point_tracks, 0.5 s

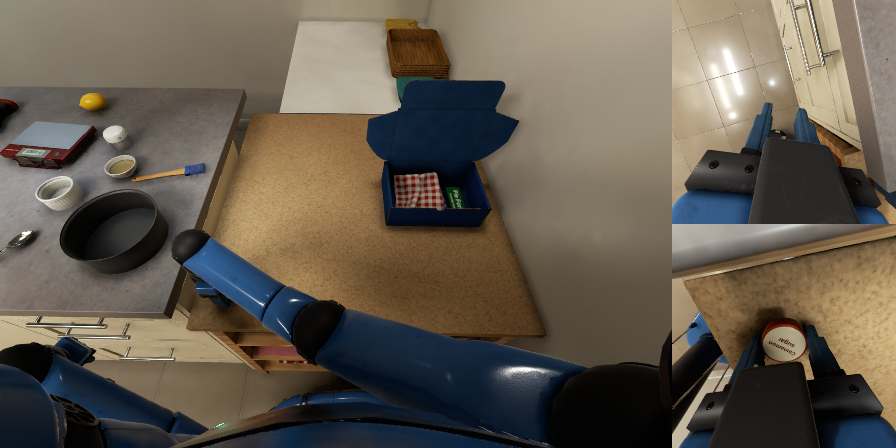R -288 177 779, 0 58 81, 1 -81 58, 55. L -518 286 592, -38 37 85, 45 -72 52, 31. Base. Head -3 54. Camera 752, 0 -58 -81
0: (209.3, 269.8, 0.681)
1: (221.9, 304.4, 0.757)
2: (228.3, 277.4, 0.800)
10: (49.5, 368.8, 0.491)
11: (87.1, 353.8, 0.606)
12: (63.9, 378.6, 0.579)
base: (0.000, 0.000, 0.000)
head: (-0.049, 0.950)

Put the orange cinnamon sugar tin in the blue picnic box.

0: (208.6, 267.2, 0.671)
1: (221.6, 301.6, 0.748)
2: (227.8, 275.9, 0.789)
10: (49.6, 368.7, 0.491)
11: (87.1, 353.7, 0.606)
12: (64.0, 378.6, 0.579)
